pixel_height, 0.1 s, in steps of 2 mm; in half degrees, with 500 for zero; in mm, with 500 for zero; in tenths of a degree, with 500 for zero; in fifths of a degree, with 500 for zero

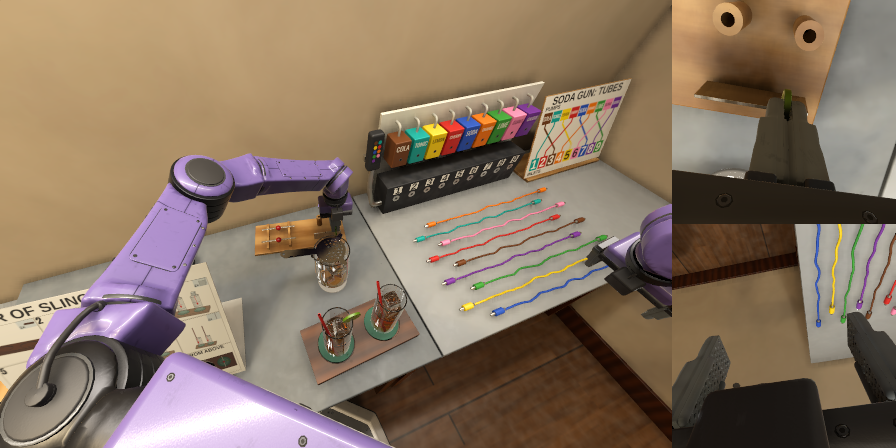R 503 422 207, 47 86 18, -35 0 94, 94. L -3 655 523, 0 100 0, 99 0 17, 4. Base. Head 20 51. Camera 1537, 0 78 63, 100 0 0

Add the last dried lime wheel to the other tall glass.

R622283557 L335218461500505500496 B500500500 E500500
